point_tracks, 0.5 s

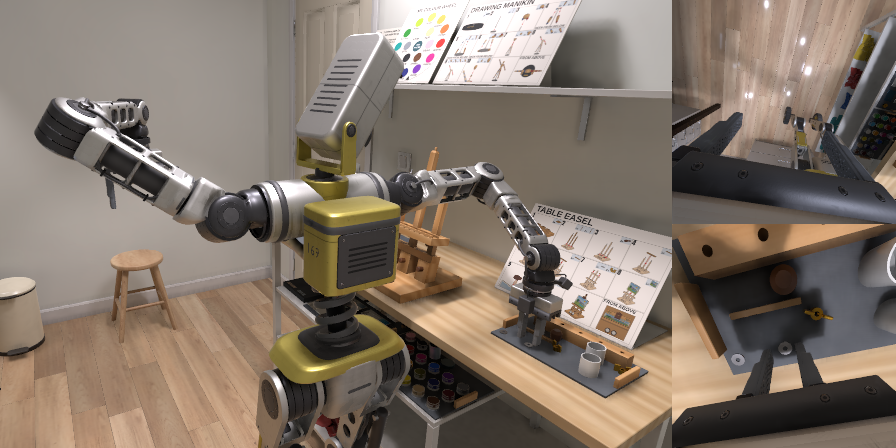R 477 277 1133, -2 96 29, 53 26 -80, 32. L -476 -57 1115, -3 96 29, 84 -13 52, 110. Base. Camera 612, 3 -96 -29
0: (535.6, 291.0, 1.098)
1: (519.3, 330.6, 1.154)
2: (537.5, 340.2, 1.112)
10: (134.4, 150.0, 1.079)
11: (167.0, 196.7, 1.148)
12: (109.9, 202.5, 1.081)
base: (0.000, 0.000, 0.000)

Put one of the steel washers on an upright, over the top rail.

0: (534.7, 296.7, 1.102)
1: (518.5, 335.9, 1.158)
2: (536.6, 345.6, 1.116)
10: (134.4, 150.0, 1.079)
11: (167.0, 196.7, 1.148)
12: (110.0, 202.5, 1.081)
